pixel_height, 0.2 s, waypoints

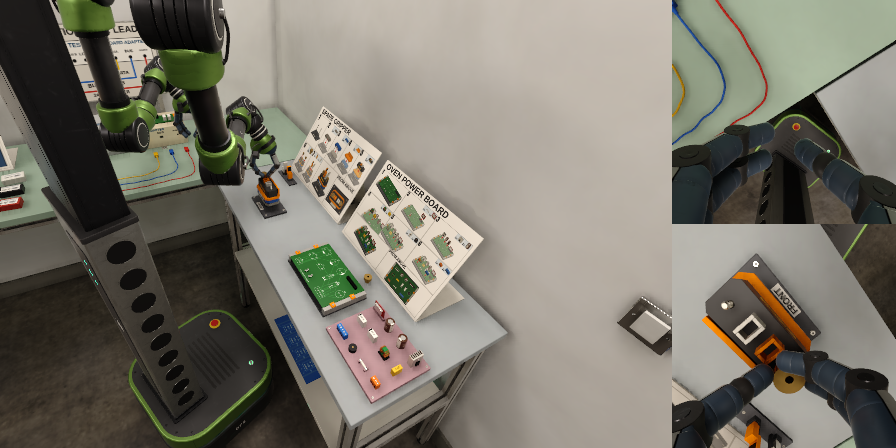R -213 717 1119, -4 100 0, -99 -4 10, 12, tips 0 -17 144, 12 3 142, -12 22 148. L -511 655 1272, 0 100 0, 99 0 -16, 16, tips 0 17 146, 12 -16 147, -12 -16 147. Base. Camera 847, 4 64 76, 100 -7 0

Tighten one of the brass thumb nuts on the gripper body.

R263171131500500500518t500492501i500521504m500503500 L190132192500500500499t500500500i500500500m500500500 B500500500
